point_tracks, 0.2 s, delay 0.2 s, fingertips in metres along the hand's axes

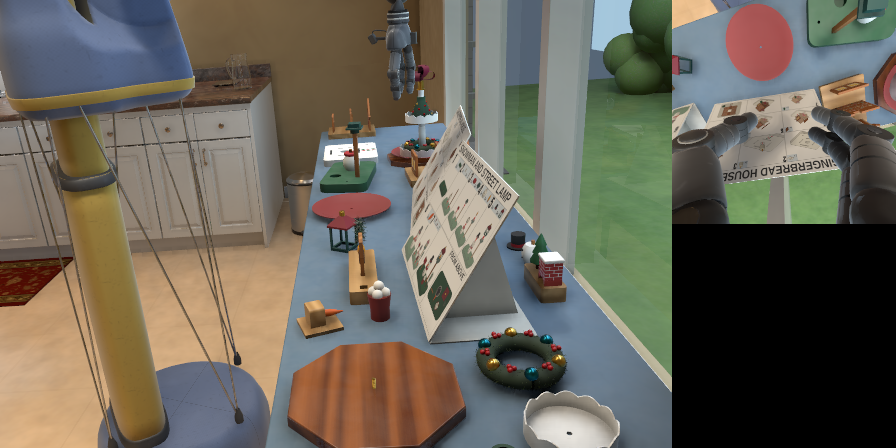R 183 -382 1655, 8 93 37, 34 -37 86, 70, tips 0 -47 177, 15 45 178, -15 45 178. Base. Camera 570, -8 -93 -35
0: (398.0, 44.3, 1.610)
1: (395.7, 91.1, 1.616)
2: (403.5, 85.5, 1.694)
3 thumb: (0.000, -0.047, 0.177)
4 index: (0.015, 0.045, 0.178)
5 middle: (-0.015, 0.045, 0.178)
base: (0.000, 0.000, 0.000)

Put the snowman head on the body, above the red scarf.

0: (432.8, 33.3, 1.521)
1: (428.5, 82.8, 1.526)
2: (438.4, 77.7, 1.601)
4 index: (0.015, 0.046, 0.178)
5 middle: (-0.015, 0.046, 0.178)
